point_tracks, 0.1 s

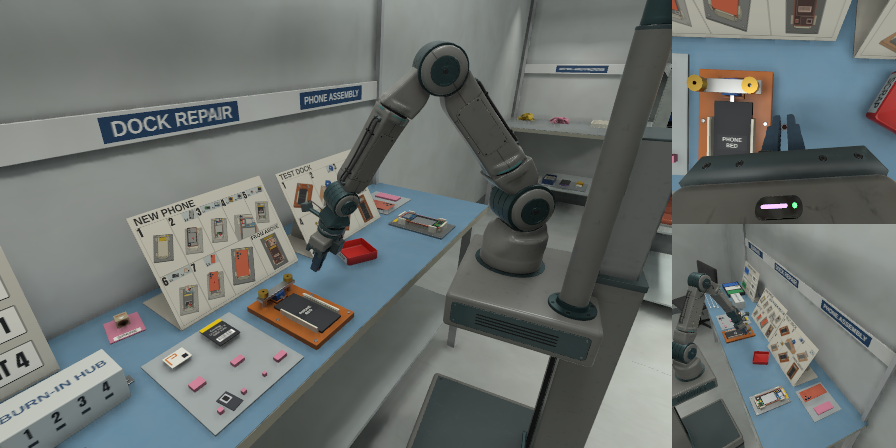R -53 113 1020, -30 78 55, 50 -37 78, 8. Camera 614, -1 -91 -42
0: (328.3, 230.6, 0.953)
1: (312.9, 266.5, 1.009)
2: (318.5, 261.8, 1.031)

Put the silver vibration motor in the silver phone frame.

0: (338.1, 222.3, 0.998)
1: (324.7, 256.0, 1.060)
2: (329.0, 253.2, 1.075)
